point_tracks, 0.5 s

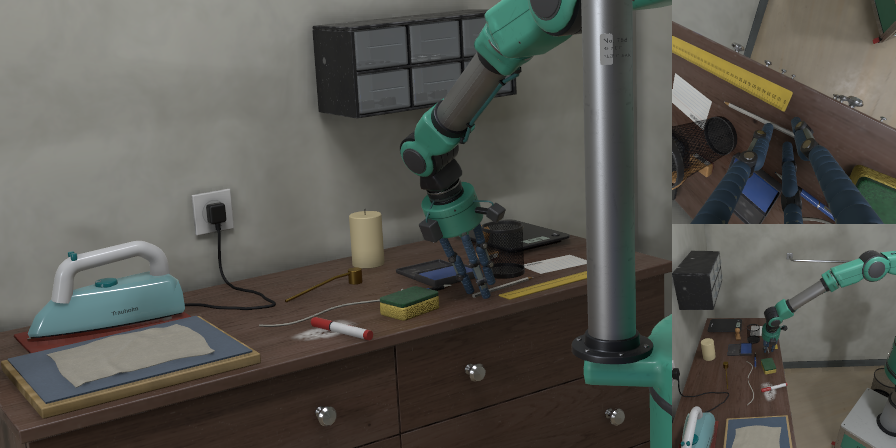R 271 114 2092, 36 83 42, 16 39 -91, 34. Camera 631, -7 -97 -23
0: (459.7, 230.7, 2.041)
1: (476.0, 277.5, 2.116)
2: (484.0, 290.4, 2.067)

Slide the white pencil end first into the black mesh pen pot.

0: (460.3, 237.8, 2.042)
1: (479.2, 288.1, 2.103)
2: (482.1, 292.9, 2.085)
